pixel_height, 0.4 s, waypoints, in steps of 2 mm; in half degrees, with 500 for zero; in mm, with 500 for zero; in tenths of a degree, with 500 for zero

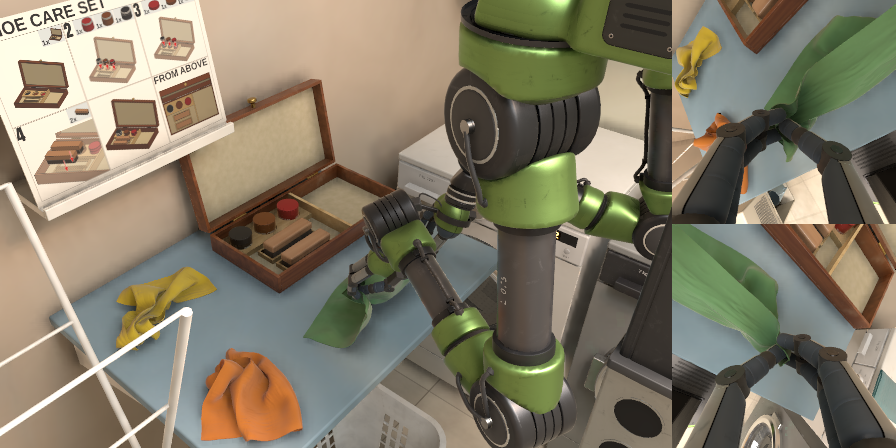R 173 807 1057, -37 84 41, 2 -43 90, 0, tips 0 -4 145, 12 1 146, -12 3 147. L 43 807 907, -46 83 30, 89 44 15, 0, tips 0 3 145, 12 -6 147, -12 -7 146. Base. Camera 1815, 0 59 81, 100 1 0

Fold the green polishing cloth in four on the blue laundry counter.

R412223518527476502501t500530479i500478487m500473484 L350271518499525527500t500470480i500527485m500522488 B500500500
